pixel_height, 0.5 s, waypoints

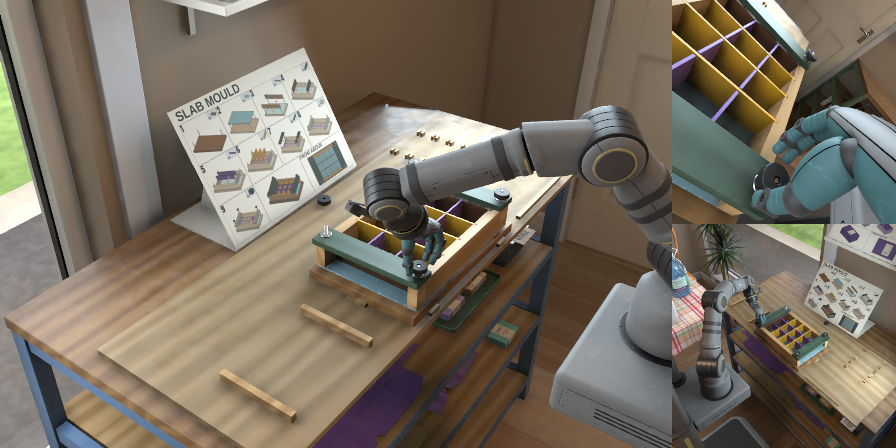R 138 760 1007, 0 100 0, 72 0 69, 37, tips 12 13 105, 20 63 105, 5 63 105. Base. Camera 879, 0 56 83, 100 1 0

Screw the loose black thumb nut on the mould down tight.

R426252119500449500495t500506499i500501500m500500500 B500500500
